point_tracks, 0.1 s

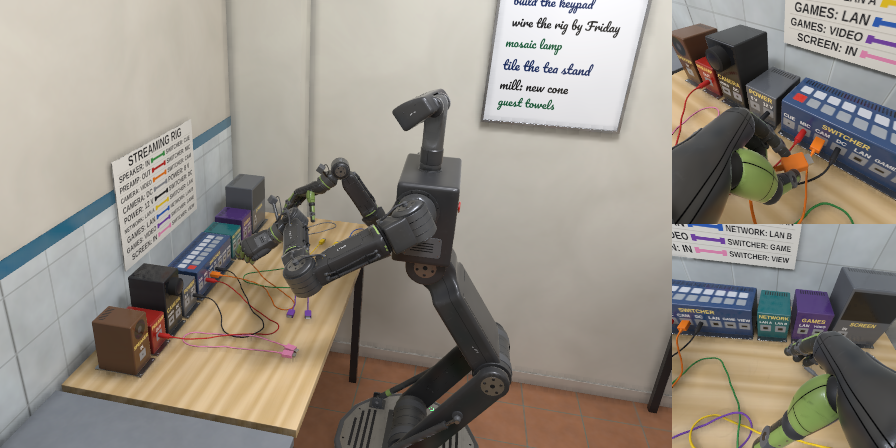R -132 -30 2078, -25 97 -2, -87 -22 44, 96, tips 15 -12 123, 21 106 124, 4 106 125, -13 107 122, -28 104 102. L -291 102 1884, -40 50 77, 79 -24 57, 5, tips 17 -34 124, 16 -64 125, 6 -45 63, -10 -43 56, -22 -42 51. Base. Camera 1826, 4 -91 -42
0: (306.4, 181.8, 2.081)
1: (311.7, 218.1, 2.053)
2: (284.1, 211.2, 2.104)
3: (0.015, -0.012, 0.123)
4: (0.021, 0.106, 0.124)
5: (0.004, 0.106, 0.125)
6: (-0.013, 0.107, 0.122)
7: (-0.028, 0.104, 0.102)
10: (255.1, 236.5, 1.792)
11: (247.6, 253.7, 1.891)
12: (240.7, 255.8, 1.877)
13: (0.017, -0.034, 0.124)
14: (0.016, -0.064, 0.125)
15: (0.006, -0.045, 0.063)
16: (-0.010, -0.043, 0.056)
17: (-0.022, -0.042, 0.051)
base: (0.000, 0.000, 0.000)

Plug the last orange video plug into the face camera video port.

0: (306.4, 181.9, 2.081)
1: (311.7, 218.2, 2.052)
2: (284.1, 211.3, 2.104)
10: (249.7, 244.1, 1.755)
11: (238.7, 262.6, 1.847)
12: (233.5, 264.7, 1.834)
13: (0.018, -0.050, 0.119)
14: (0.018, -0.047, 0.120)
17: (-0.021, -0.042, 0.051)
